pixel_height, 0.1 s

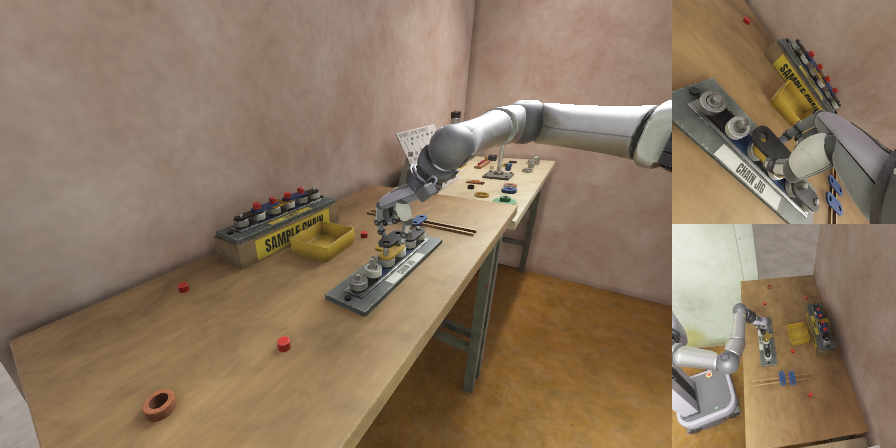R 98 254 546, 0 100 1, -77 0 63, 14, tips 13 21 104, 13 57 105, 6 37 53, -9 36 47. Base. Camera 340, -2 38 93, 100 6 0

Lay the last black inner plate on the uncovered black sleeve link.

R371246085500500501486t502519495i502482494m500500501r500500500 B500500500
